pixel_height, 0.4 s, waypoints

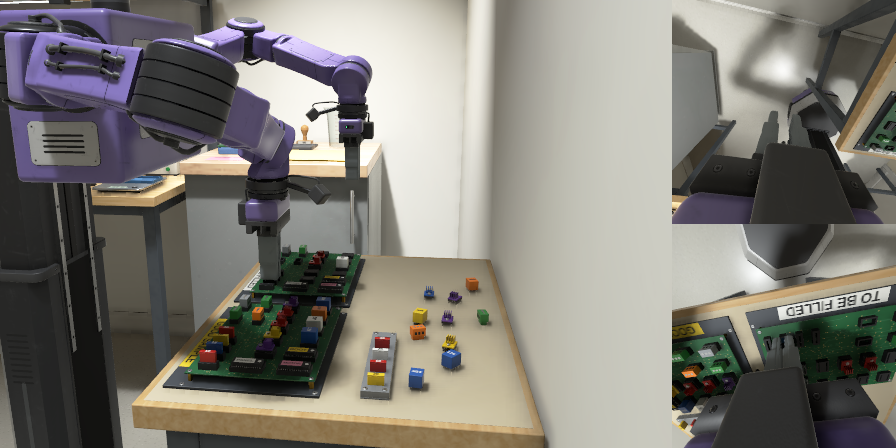R -109 318 954, 0 100 0, 14 0 99, 5. L 36 229 1370, 1 100 0, -14 0 -99, 19. Base. Camera 357, 0 24 97, 100 1 0

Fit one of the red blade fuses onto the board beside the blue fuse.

R270265047500500500510 L352173127 B500500500
